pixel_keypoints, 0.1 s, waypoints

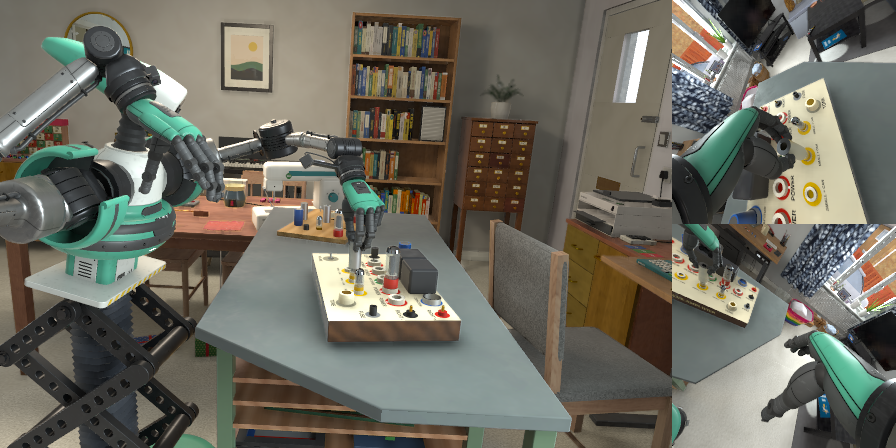R -239 -53 763, -4 97 24, 99 8 -13, 96, tips 15 -12 123, 21 106 124, 4 106 125, -13 107 122, -28 104 102. L 43 42 1076, -5 97 23, -44 -22 87, 19, tips 15 -31 124, 24 -65 125, 6 -64 125, -10 -43 56, -22 -42 51. Base. Camera 433, 5 -97 -24

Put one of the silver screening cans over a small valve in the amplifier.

R343327500310442500381451500 L521461505516539499521544510t503475491i498512496m500512495r501501500l501501501 B500500500
